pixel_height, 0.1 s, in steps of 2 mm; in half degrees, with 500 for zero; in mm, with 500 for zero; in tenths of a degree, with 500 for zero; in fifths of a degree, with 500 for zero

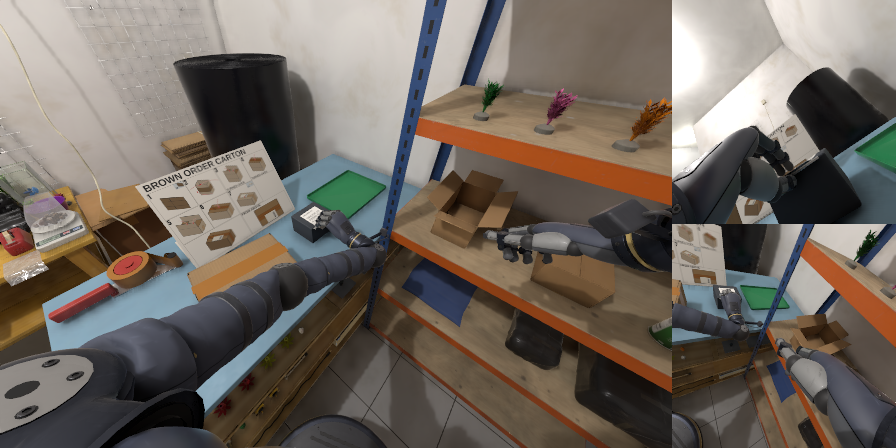R 300 315 210, -17 98 -8, 3 9 100, 0, tips 65 96 79, 23 80 105, 5 84 111, -13 78 106, -32 69 91. L -40 532 588, -67 47 58, 35 88 -32, 5, tips 15 -33 126, 21 -53 124, 4 -54 125, -13 -52 121, -27 -54 110. Base. Head 17 43. Camera 1397, 0 68 73, 100 0 0

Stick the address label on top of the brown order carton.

R518276541500500500500t500500500i500500500m500500500r500500500l500500500 L323214444501500500495t501486496i500501500m500500500r501501499l500500500 B500500500 E500500
